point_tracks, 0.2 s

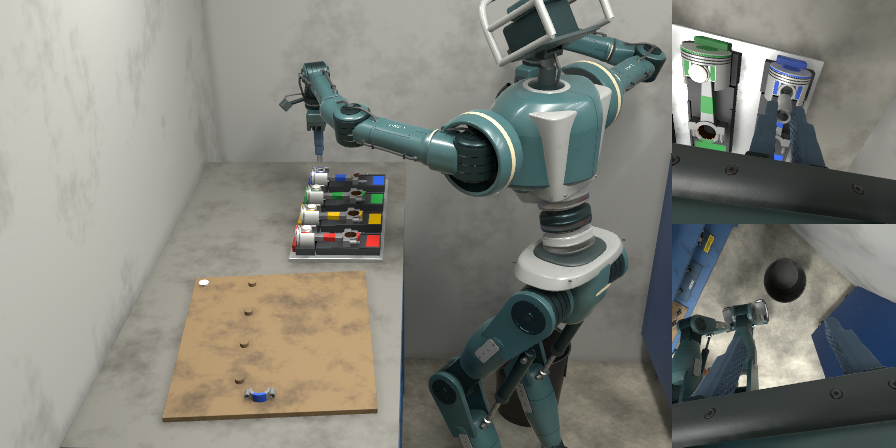R 542 -331 2302, 4 87 49, 71 -37 60, 80. L -45 -204 2231, 4 88 48, 8 -48 87, 15. Base. Camera 1025, -4 -88 -48
0: (533.0, 62.4, 2.244)
1: (519.6, 109.3, 2.272)
2: (539.9, 99.0, 2.333)
10: (316.1, 105.5, 2.174)
11: (319.1, 144.9, 2.247)
12: (317.8, 150.1, 2.216)
base: (0.000, 0.000, 0.000)

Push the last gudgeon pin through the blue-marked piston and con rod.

0: (533.0, 62.4, 2.244)
1: (519.5, 109.3, 2.272)
2: (539.9, 99.0, 2.332)
10: (316.3, 107.4, 2.181)
11: (319.1, 147.8, 2.247)
12: (318.3, 150.7, 2.229)
